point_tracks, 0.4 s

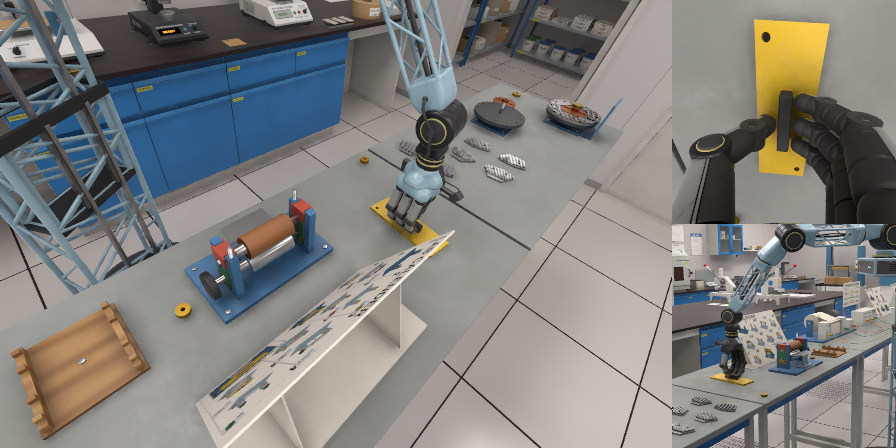R 200 -20 868, -5 67 74, -76 45 -46, 19, tips 0 -22 176, 30 20 178, 0 20 178, -30 21 178. Camera 626, 9 -69 -71
0: (421.2, 181.4, 0.779)
1: (414.7, 212.5, 0.877)
2: (405.2, 218.9, 0.859)
3: (0.000, -0.022, 0.176)
4: (0.030, 0.020, 0.178)
5: (0.000, 0.020, 0.178)
6: (-0.030, 0.021, 0.178)

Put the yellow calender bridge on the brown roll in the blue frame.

0: (421.3, 181.3, 0.779)
1: (412.6, 214.0, 0.873)
2: (407.7, 217.3, 0.863)
3: (0.000, -0.013, 0.174)
4: (0.030, 0.014, 0.177)
5: (0.000, 0.015, 0.178)
6: (-0.030, 0.014, 0.178)
